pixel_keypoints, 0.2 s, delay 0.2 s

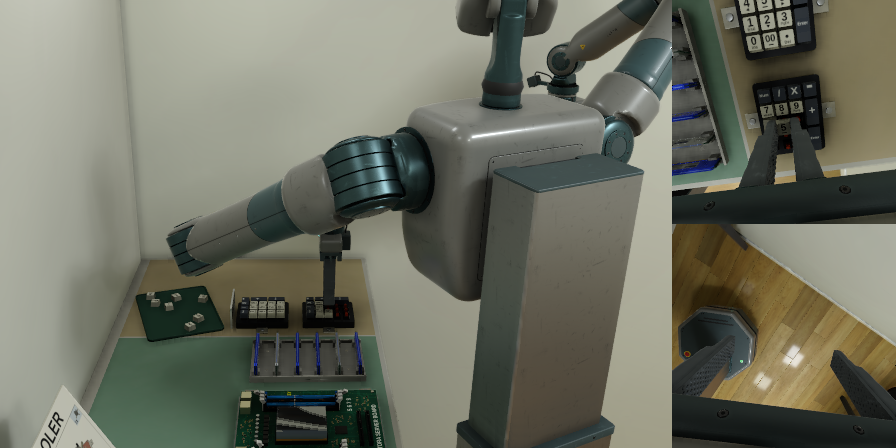R 506 -126 1830, -2 93 38, 89 -16 43, 128. L -17 166 1779, -2 93 38, -5 -38 92, 18. Base. Camera 889, 2 -93 -38

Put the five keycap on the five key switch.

R720344500 L493540502492607500492617504 B500500500
